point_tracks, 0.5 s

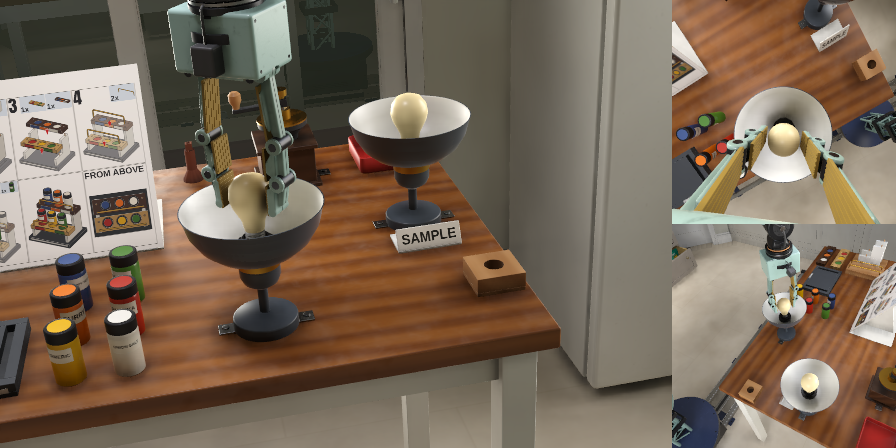R -110 -43 1217, 7 89 45, 88 16 -46, 66. Camera 703, -7 -89 -45
0: (237.8, 100.1, 1.163)
1: (221.4, 184.7, 1.236)
2: (277.8, 194.1, 1.197)

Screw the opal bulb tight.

0: (237.3, 100.2, 1.163)
1: (215.9, 196.0, 1.206)
2: (281.4, 182.7, 1.227)
